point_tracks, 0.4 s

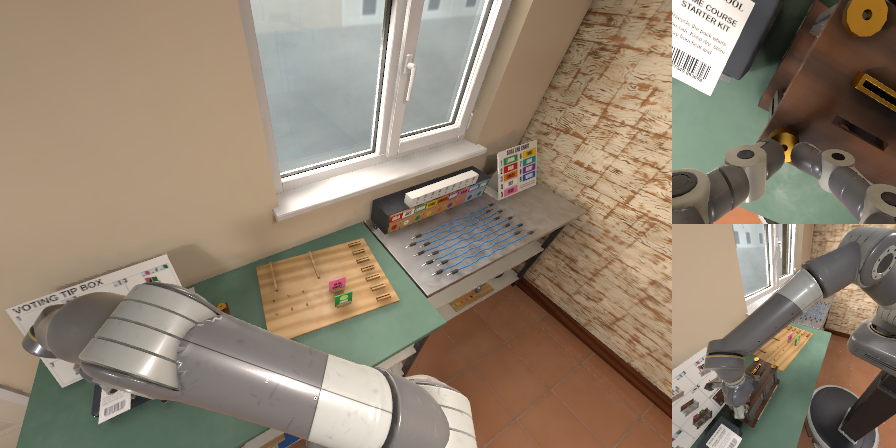R -517 395 705, 2 69 72, 58 -59 56, 4, tips 0 -12 175, 30 110 169, 0 15 178, -30 110 168. Base. Camera 965, 0 -72 -70
0: (113.3, 356.1, 0.618)
1: (136.7, 375.2, 0.698)
2: (145.5, 367.1, 0.711)
3: (0.000, -0.012, 0.175)
4: (0.030, 0.110, 0.169)
5: (0.000, 0.015, 0.178)
6: (-0.030, 0.110, 0.168)
base: (0.000, 0.000, 0.000)

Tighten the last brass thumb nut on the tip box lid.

0: (115.1, 356.2, 0.626)
1: (139.0, 373.4, 0.709)
2: (147.2, 370.2, 0.713)
3: (0.000, 0.010, 0.164)
4: (0.030, 0.099, 0.175)
5: (0.000, -0.020, 0.159)
6: (-0.030, 0.099, 0.175)
